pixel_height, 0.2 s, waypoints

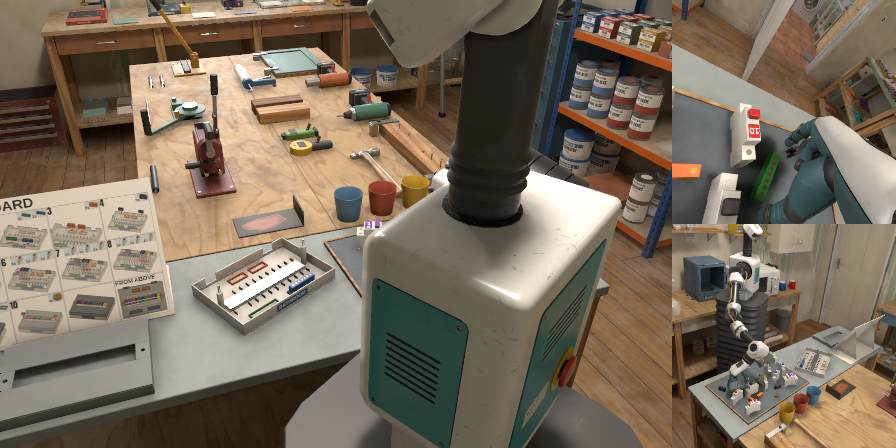R 392 750 1145, 0 100 0, 100 0 4, 56, tips 15 -2 125, 15 95 125, 6 44 74, -10 40 66, -21 39 60. Base. Camera 812, 0 53 85, 100 1 0

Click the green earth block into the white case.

R495241036501500499501t500500500i500501500m500500500l499500499 B500500500
